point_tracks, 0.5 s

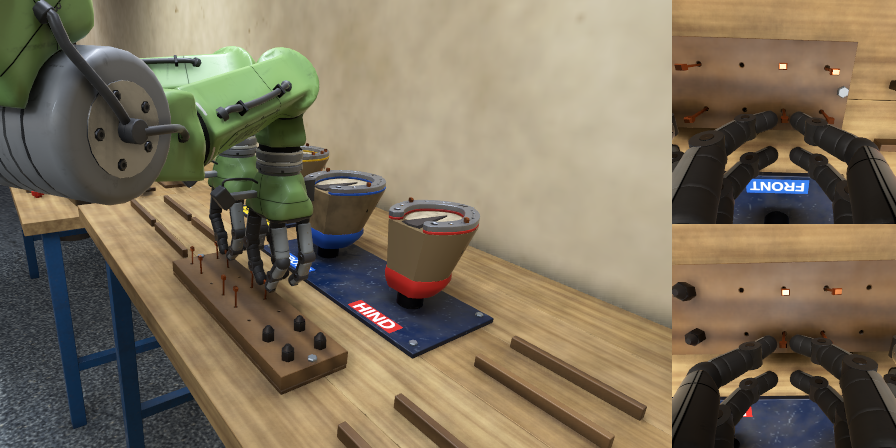R -82 72 656, -6 94 33, -60 -30 74, 10, tips 19 -13 146, 18 13 147, -18 13 147, -18 -14 146. L -156 36 747, -6 94 33, -60 -30 74, 10, tips 18 13 147, 18 -14 147, -18 -13 147, -18 13 147. Base. Camera 346, 6 -94 -33
0: (278.0, 191.5, 0.617)
1: (282.0, 278.5, 0.645)
2: (271.0, 270.3, 0.667)
3: (0.019, -0.013, 0.146)
4: (0.018, 0.013, 0.147)
5: (-0.018, 0.013, 0.147)
6: (-0.018, -0.014, 0.146)
10: (236.1, 171.8, 0.707)
11: (233.0, 242.5, 0.758)
12: (241.4, 248.8, 0.736)
13: (0.018, 0.013, 0.147)
14: (0.018, -0.014, 0.147)
15: (-0.018, -0.013, 0.147)
16: (-0.018, 0.013, 0.147)
base: (0.000, 0.000, 0.000)

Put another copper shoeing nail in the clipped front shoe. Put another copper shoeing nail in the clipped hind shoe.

0: (278.4, 191.9, 0.616)
1: (280.5, 277.5, 0.648)
2: (273.3, 272.1, 0.663)
3: (0.019, -0.012, 0.147)
4: (0.018, 0.008, 0.146)
5: (-0.018, 0.004, 0.147)
6: (-0.018, -0.005, 0.147)
10: (235.6, 172.1, 0.707)
11: (234.0, 243.8, 0.754)
12: (239.5, 248.0, 0.739)
13: (0.018, 0.009, 0.146)
14: (0.018, -0.011, 0.146)
15: (-0.018, -0.004, 0.147)
16: (-0.018, 0.004, 0.147)
